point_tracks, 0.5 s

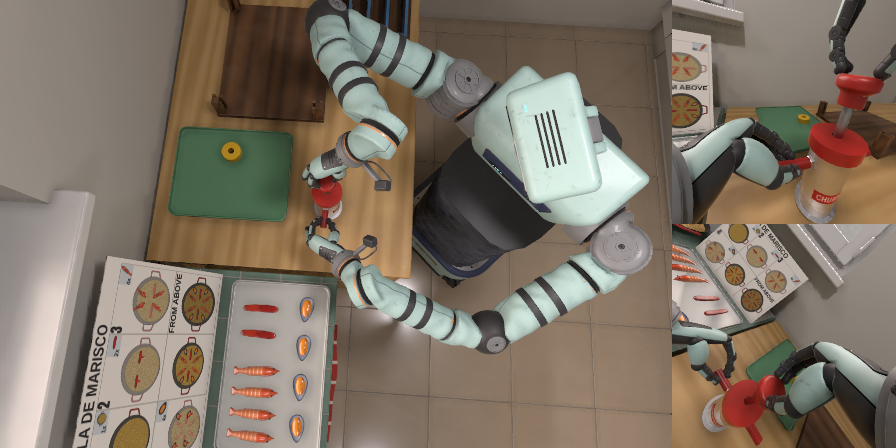R -21 -89 885, 1 21 98, -99 13 -2, 23, tips 12 21 104, 20 57 105, 6 57 104. L -28 -5 988, 3 -64 76, 100 7 2, 8, tips 13 -28 104, 18 -47 105, 5 -49 105. Base. Camera 1067, 0 -21 -98
0: (323.0, 158.6, 0.767)
1: (335.4, 178.3, 0.885)
2: (314.5, 180.9, 0.884)
3: (0.012, 0.021, 0.104)
4: (0.020, 0.057, 0.105)
5: (0.006, 0.057, 0.104)
10: (319.6, 257.9, 0.896)
11: (328.6, 221.4, 0.988)
12: (316.7, 220.5, 0.988)
13: (0.013, -0.028, 0.104)
14: (0.018, -0.047, 0.105)
15: (0.005, -0.049, 0.105)
base: (0.000, 0.000, 0.000)

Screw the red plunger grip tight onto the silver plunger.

0: (322.1, 157.4, 0.762)
1: (336.8, 166.7, 0.884)
2: (312.1, 189.9, 0.875)
3: (0.013, 0.008, 0.104)
4: (0.020, 0.071, 0.105)
5: (0.005, 0.071, 0.105)
10: (319.1, 257.7, 0.897)
11: (326.5, 221.3, 0.990)
12: (317.8, 220.7, 0.989)
13: (0.012, -0.041, 0.100)
14: (0.017, -0.044, 0.104)
15: (0.004, -0.039, 0.100)
